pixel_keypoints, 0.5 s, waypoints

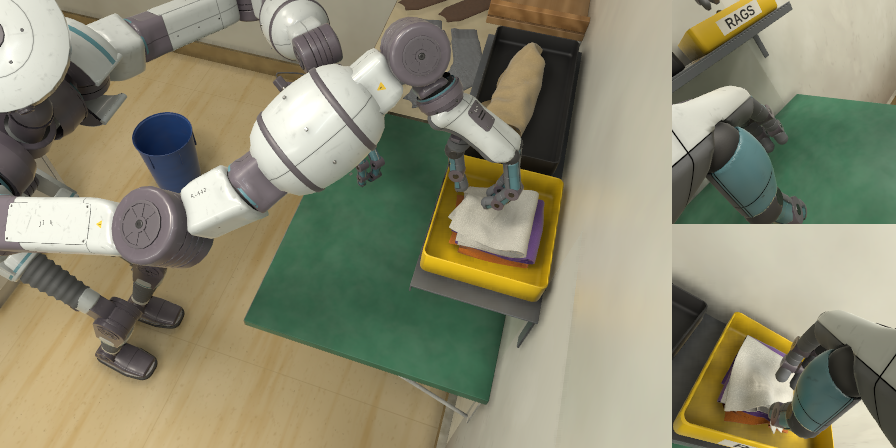R 222 -58 881, 3 65 76, 87 35 -34, 28, tips 21 34 153, 30 82 154, 5 82 154. L 32 -124 1208, 7 73 68, -61 -51 61, 75, tips 21 -10 153, 30 -106 154, 5 -106 154. Base. Camera 1918, -1 -56 -83

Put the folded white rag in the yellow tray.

R636324468611411472643427468t500497500i500503500m500503500 L510343500499399502529430499t500500500i500500500m500500500 B499500500
